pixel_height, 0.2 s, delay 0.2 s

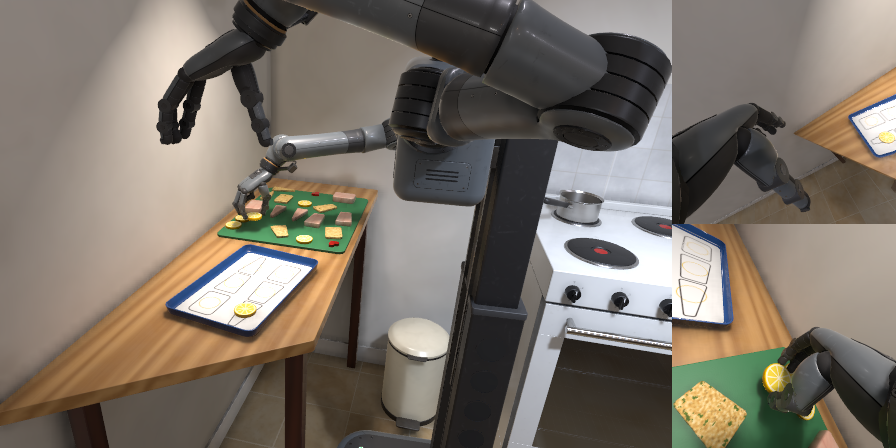R -230 537 1304, 1 100 0, -89 0 -46, 42, tips 17 16 123, 26 75 125, 6 73 125, -13 42 58. L -146 138 604, 1 100 0, 99 -1 -15, 96, tips 17 13 122, 29 -106 123, 6 -107 125, -18 -107 121. Base. Camera 603, 2 40 92, 100 -5 0

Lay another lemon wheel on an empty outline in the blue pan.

R244222069499500501485t501506499i500496500m500498500r500500500 L221133465500500500500 B500500500
